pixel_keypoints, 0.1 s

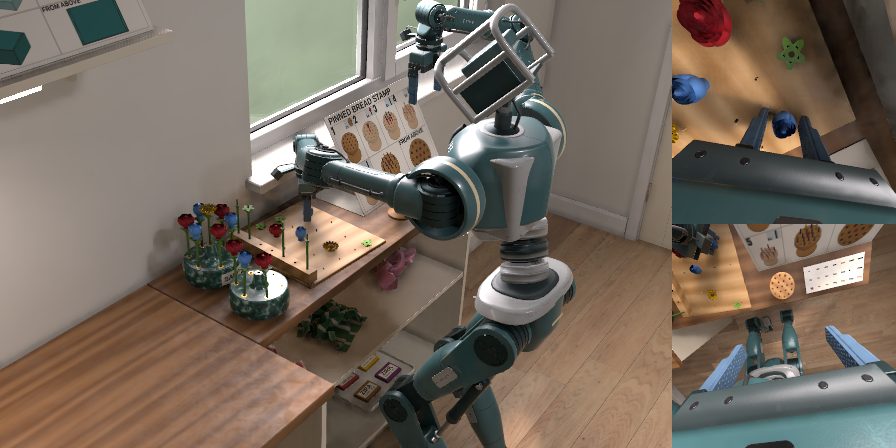R 233 -342 2212, -1 86 51, 61 -40 69, 110. L -81 -32 2384, -1 86 52, -5 -52 85, 42. Base. Camera 1229, 1 -86 -51

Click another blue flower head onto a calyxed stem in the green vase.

R591237500 L470425500470478493471485507 B500500500
